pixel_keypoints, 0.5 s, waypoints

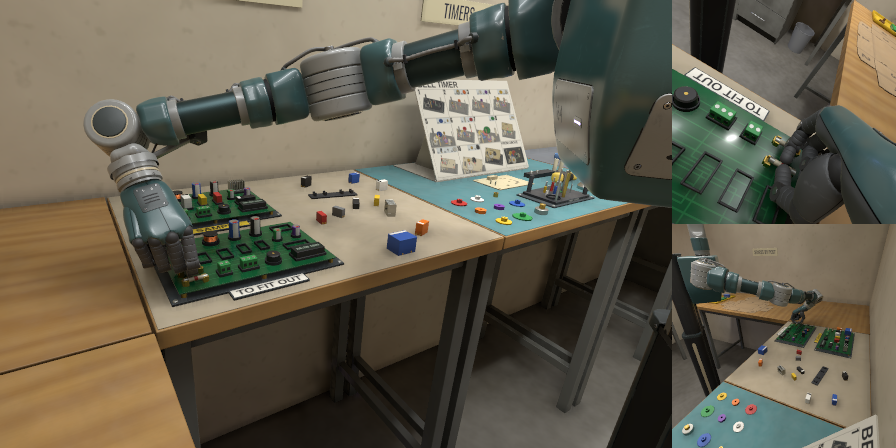R -216 71 615, 11 88 47, 56 34 -76, 0, tips 18 38 106, 19 54 108, 6 45 64, -10 41 58, -21 41 52. Base. Camera 1178, 5 -92 -38

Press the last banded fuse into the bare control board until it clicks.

R328461500t499503499i500497499m500500501r501500500l500500500 B500499500
